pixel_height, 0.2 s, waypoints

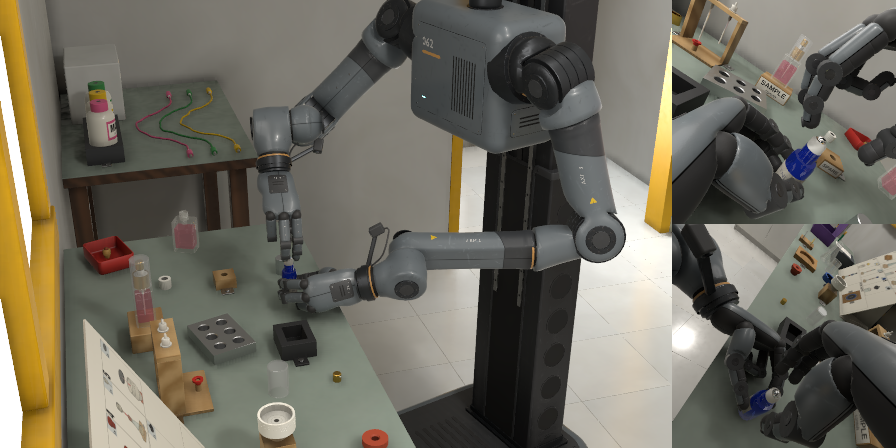R -97 778 1539, -1 100 2, 15 2 -99, 44, tips 17 16 124, 26 77 125, 6 77 125, -13 40 64. L -94 849 1523, -67 33 66, 71 1 71, 19, tips 17 -25 123, 25 -62 125, 6 -60 124, -14 -43 56. Base. Camera 884, -1 43 90, 100 1 0

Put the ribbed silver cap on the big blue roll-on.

R285231119500500500512t500494500i501506501m500506500r500501502 L291283034500500500485t506455478i498529486m500520490r500500500 B500500500
